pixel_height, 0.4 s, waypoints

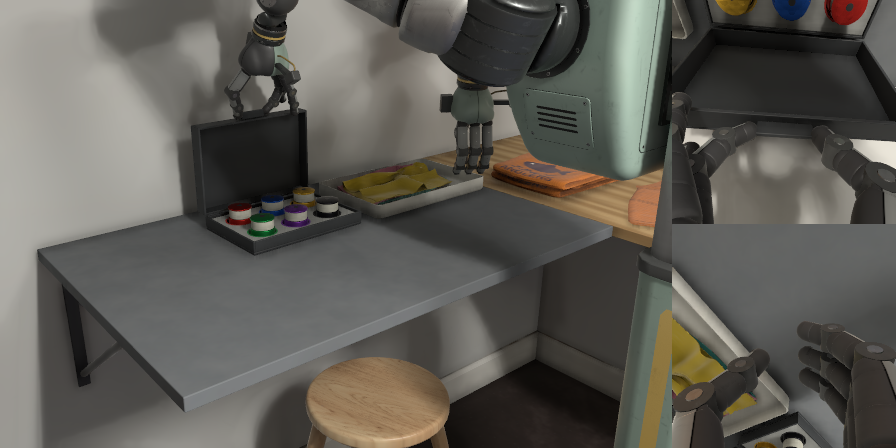R 243 364 1289, -1 99 11, 11 11 -99, 24, tips 0 -21 145, 23 20 147, 0 20 147, -23 19 147. L -160 265 1325, -26 91 32, -78 0 -63, 45, tips 0 32 145, 23 -81 144, 0 -30 146, -23 -82 144. Base. Camera 479, 0 35 94, 100 1 0

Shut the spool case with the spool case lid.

R465161115500500500501t500500500i500500500m500500500r500500500 L256108214502500500485t500490497i500503500m500517496r500505501 B500500500
